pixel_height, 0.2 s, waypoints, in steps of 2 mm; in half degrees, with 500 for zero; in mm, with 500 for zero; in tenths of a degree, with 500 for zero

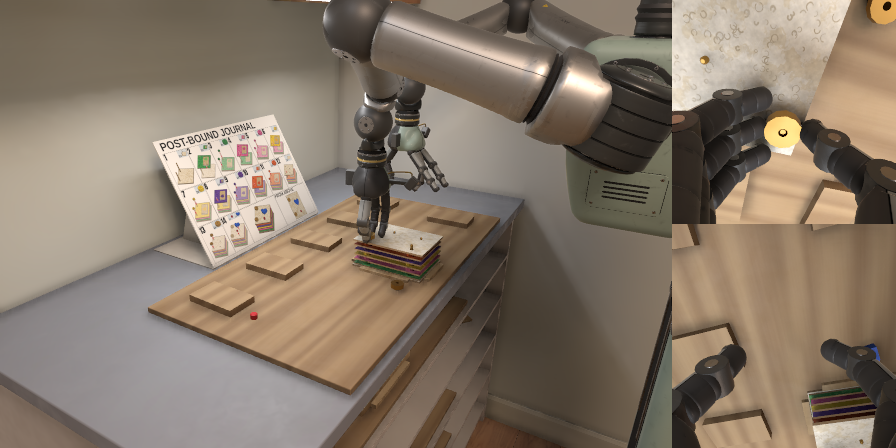R 174 381 1249, 0 100 0, 78 0 -62, 52, tips 0 -36 145, 23 103 129, 0 34 147, -23 103 129. L 75 420 1013, 0 100 0, -34 0 -94, 22, tips 0 20 144, 23 -17 145, 0 -19 147, -23 -16 146. Base. Camera 1373, 0 37 93, 100 -1 0

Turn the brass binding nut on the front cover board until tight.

R402181496500500500499t500500500i500500500m500500500r500500500 L368231477500554500485t500492497i500501500m500507498r500501500 B500500500
